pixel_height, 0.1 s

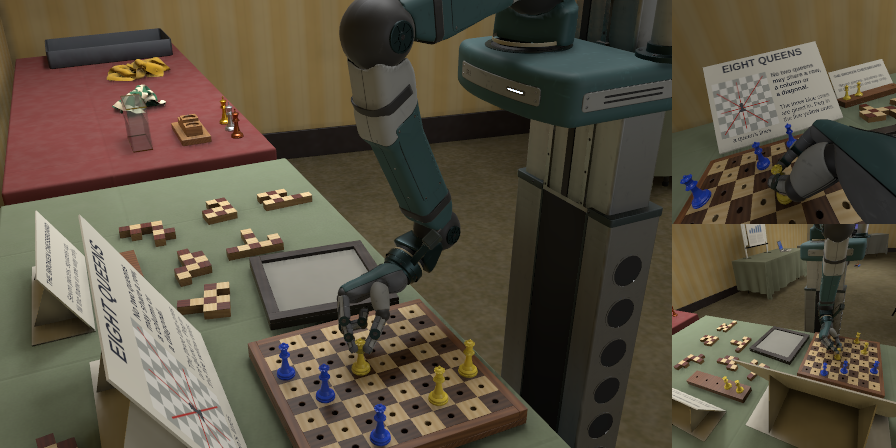R 14 611 839, -10 59 -80, -99 0 12, 0, tips 16 34 124, 16 55 126, 6 44 65. Base. Camera 686, -2 44 90, 100 3 0

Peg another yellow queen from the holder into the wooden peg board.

R358343074500500500499t500503499i500497499m500500500 B500500500
